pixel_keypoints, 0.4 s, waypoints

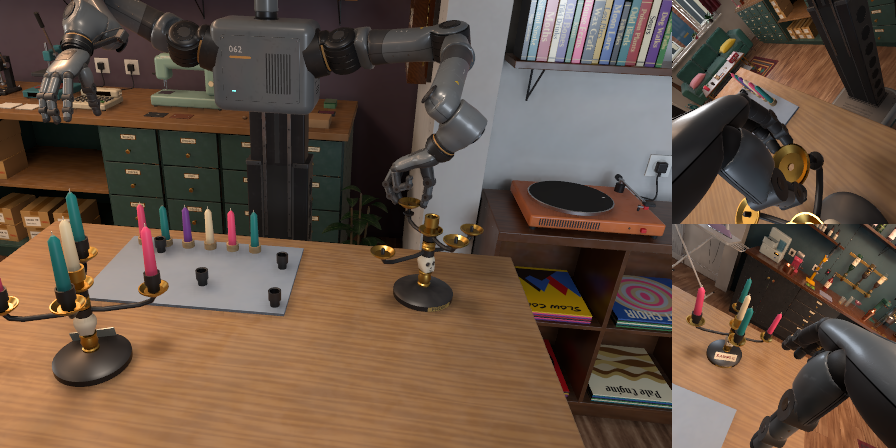R -544 -236 1120, 8 95 29, -18 30 -94, 96, tips 17 -13 122, 29 106 123, 6 107 125, -18 107 121. L 165 -59 1202, -4 90 44, 89 24 -39, 46, tips 16 -10 124, 26 -72 125, 6 -74 125, -13 -41 58. Camera 1557, 3 -90 -44

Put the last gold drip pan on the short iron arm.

R232245500 L577384507582462510560455505t501492500i500504499m500504499r500500500
